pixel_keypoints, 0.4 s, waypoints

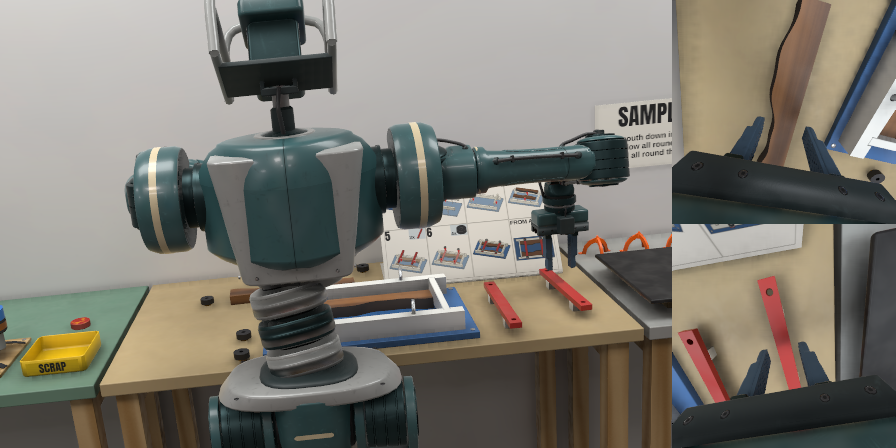R 490 85 1708, 9 96 26, 99 -11 7, 40. L -117 101 1862, 10 96 25, 8 25 -97, 54. Base. Camera 1550, -9 -96 -26

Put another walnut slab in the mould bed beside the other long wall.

L445501502452581500450565505 B500500500
